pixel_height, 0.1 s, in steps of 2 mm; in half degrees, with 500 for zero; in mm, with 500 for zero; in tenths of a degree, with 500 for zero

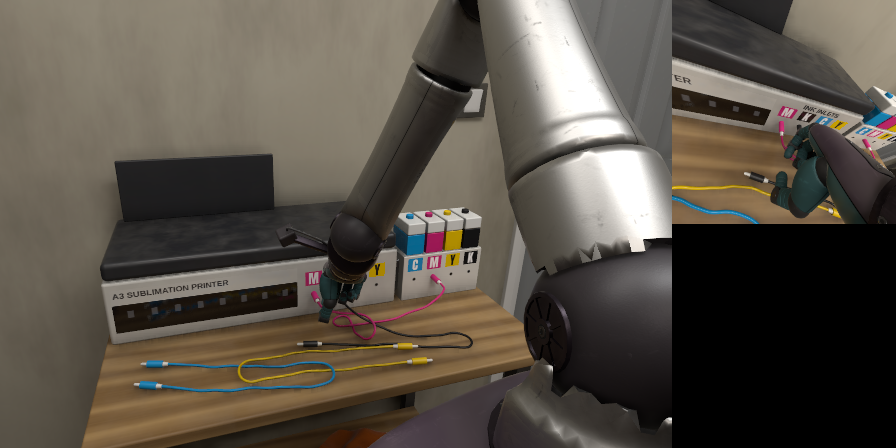R -14 433 698, -20 98 1, 7 1 100, 10, tips 17 29 106, 18 65 107, 7 44 74, -10 40 66, -21 39 60. Base. Camera 1296, 1 35 94, 100 -2 0

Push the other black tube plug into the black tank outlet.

R321329419501494501501t500499499i500500500m500500500r500500499l500500500 B500500500
